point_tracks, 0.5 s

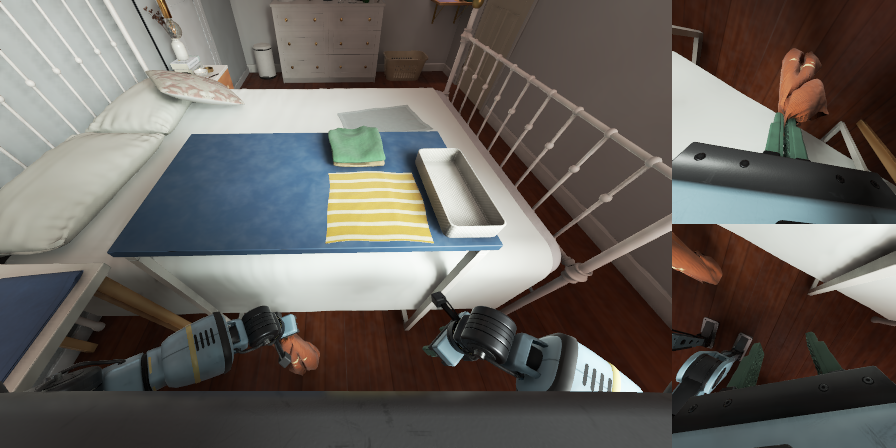R 259 300 576, -5 51 86, 77 -53 35, 60. L -153 347 715, 14 50 86, -94 35 -5, 4. Base. Head 0 52. Camera 1232, 0 -62 -78
0: (460.4, 336.2, 0.473)
1: (425.8, 350.8, 0.562)
2: (444.9, 328.7, 0.590)
10: (272.8, 328.3, 0.612)
11: (283.5, 333.3, 0.714)
12: (290.5, 330.5, 0.715)
base: (0.000, 0.000, 0.000)
head: (0.000, 0.899)

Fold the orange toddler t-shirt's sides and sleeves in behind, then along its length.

0: (473.2, 330.8, 0.433)
1: (431.8, 345.3, 0.524)
2: (447.1, 317.4, 0.556)
10: (278.0, 316.0, 0.550)
11: (286.7, 327.2, 0.647)
12: (294.3, 322.9, 0.651)
